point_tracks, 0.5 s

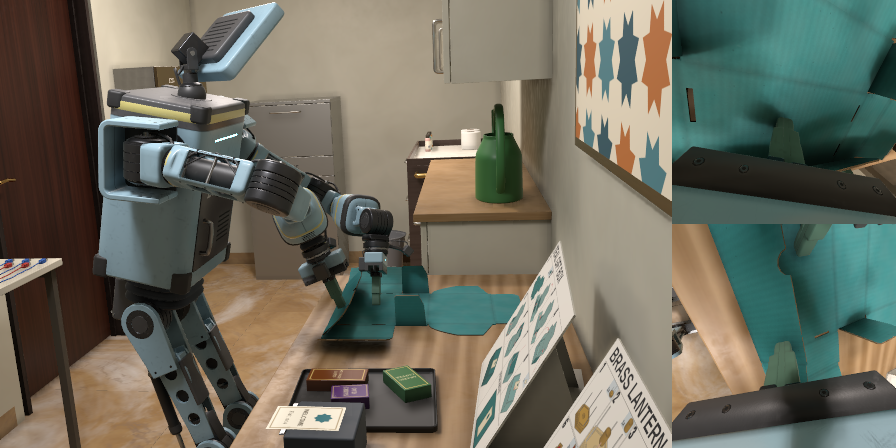R 10 192 1758, 42 90 13, 89 -38 -23, 0. L 105 200 1868, -1 99 -17, -18 -17 -97, 0. Base. Camera 612, -6 -98 -21
0: (318.6, 257.7, 1.742)
1: (335.6, 302.9, 1.760)
2: (342.9, 299.9, 1.755)
10: (375.3, 253.9, 1.888)
11: (374.8, 299.3, 1.858)
12: (375.7, 299.8, 1.877)
base: (0.000, 0.000, 0.000)

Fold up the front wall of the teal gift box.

0: (305.4, 249.0, 1.742)
1: (317.1, 295.6, 1.763)
2: (324.7, 293.5, 1.759)
10: (375.0, 258.1, 1.890)
11: (374.0, 303.7, 1.861)
12: (375.0, 304.0, 1.881)
